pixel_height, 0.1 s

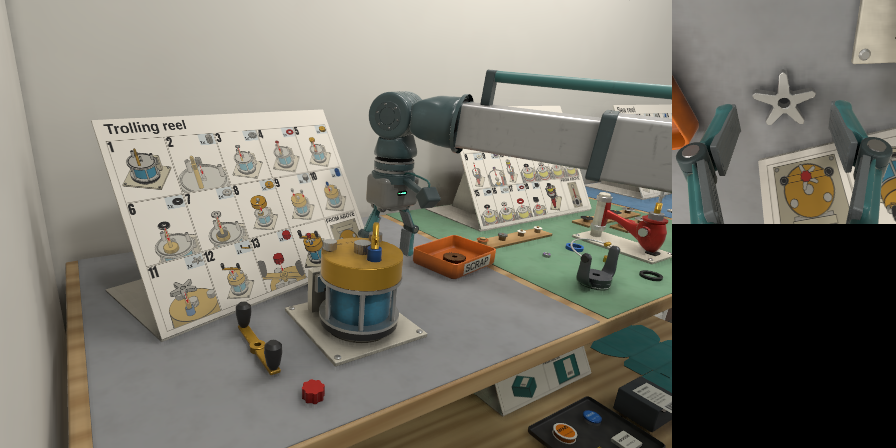R 97 288 711, 0 100 0, -87 0 -50, 67. Base. Camera 336, 1 32 95, 100 -3 0

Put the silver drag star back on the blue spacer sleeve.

R384260030
